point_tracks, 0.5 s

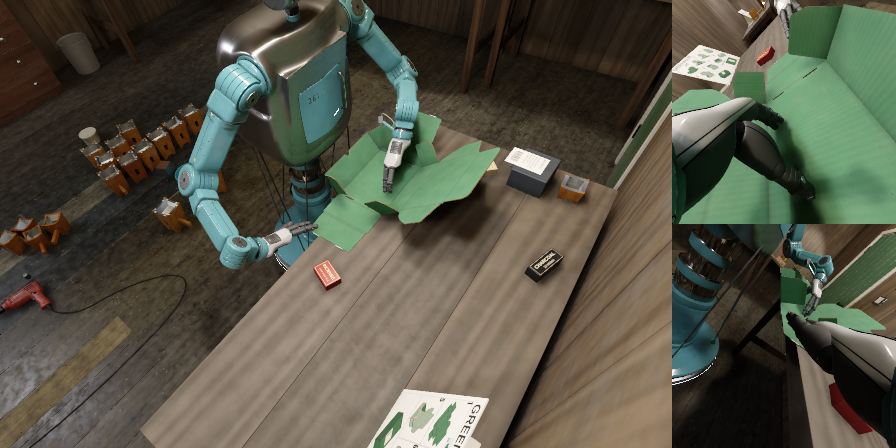R -140 82 1237, 29 45 84, 72 -68 12, 30, tips 55 104 74, 27 144 97, 5 153 102. L 188 -157 1358, 9 62 78, 35 -75 56, 96, tips 15 12 123, 21 -106 124, 4 -105 125. Base. Camera 1804, -9 -61 -79
0: (273.1, 232.7, 1.136)
1: (283.5, 255.3, 1.234)
2: (295.4, 244.1, 1.240)
3: (0.055, 0.104, 0.074)
4: (0.027, 0.144, 0.097)
5: (0.005, 0.153, 0.102)
10: (391.4, 149.0, 1.265)
11: (395.5, 164.7, 1.391)
12: (386.0, 188.4, 1.326)
13: (0.015, 0.012, 0.123)
14: (0.021, -0.106, 0.124)
15: (0.004, -0.105, 0.125)
base: (0.000, 0.000, 0.000)

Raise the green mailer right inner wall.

0: (264.7, 243.9, 1.183)
1: (277.3, 263.6, 1.283)
2: (289.0, 253.0, 1.285)
3: (0.055, 0.103, 0.075)
4: (0.027, 0.143, 0.097)
10: (391.5, 150.7, 1.271)
11: (395.3, 165.5, 1.396)
12: (386.5, 188.3, 1.339)
15: (0.005, -0.091, 0.127)
